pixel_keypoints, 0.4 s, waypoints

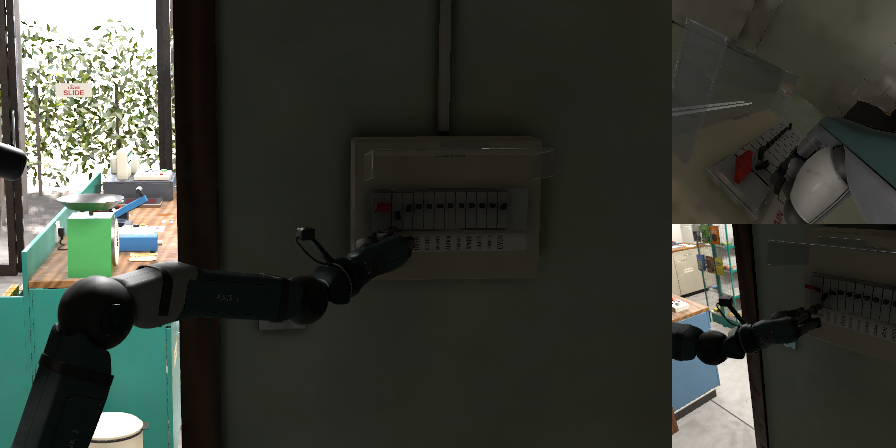R 92 14 1863, 17 -36 92, 97 -12 -23, 0, tips 21 44 80, 18 48 125, 6 44 75. Camera 1767, 0 -99 -17

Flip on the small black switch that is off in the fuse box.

R550541501t501499500i499500500m500500501
